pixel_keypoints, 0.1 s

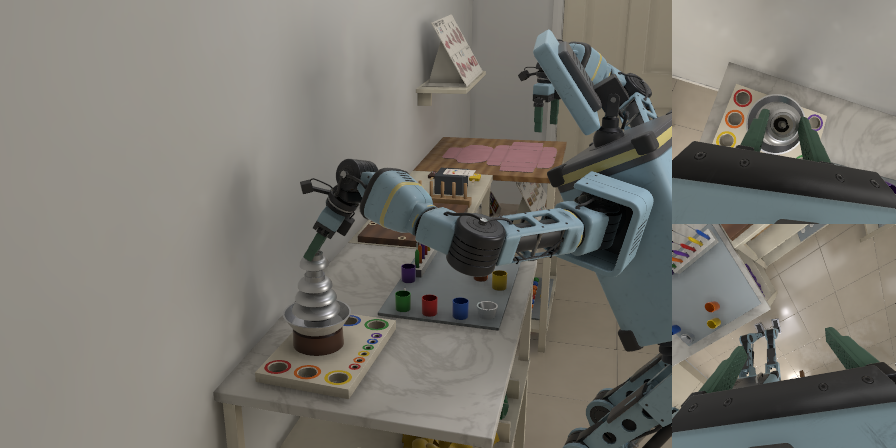R 609 -290 2167, 4 94 33, 58 -29 76, 110. L -52 59 1672, -47 78 42, 25 -34 91, 41. Base. Camera 1676, -4 -94 -34

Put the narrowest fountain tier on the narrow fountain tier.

L501479501480536499473549503 B500500500
